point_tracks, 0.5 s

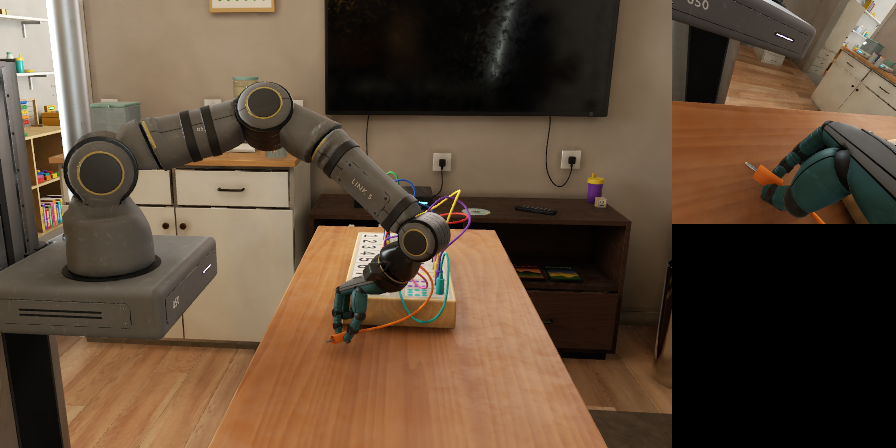R 12 177 1013, -24 97 7, -60 -21 77, 4, tips 13 27 104, 13 48 105, 5 38 53. Base. Camera 465, 0 -97 -26
0: (360.6, 260.8, 1.004)
1: (346.8, 334.6, 1.003)
2: (337.9, 329.6, 1.022)
3: (0.013, 0.027, 0.104)
4: (0.013, 0.048, 0.105)
5: (0.005, 0.038, 0.053)
base: (0.000, 0.000, 0.000)

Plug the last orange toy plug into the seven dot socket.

0: (361.6, 262.8, 0.998)
1: (341.7, 334.2, 1.008)
2: (337.8, 329.2, 1.026)
3: (0.015, 0.040, 0.099)
4: (0.015, 0.035, 0.100)
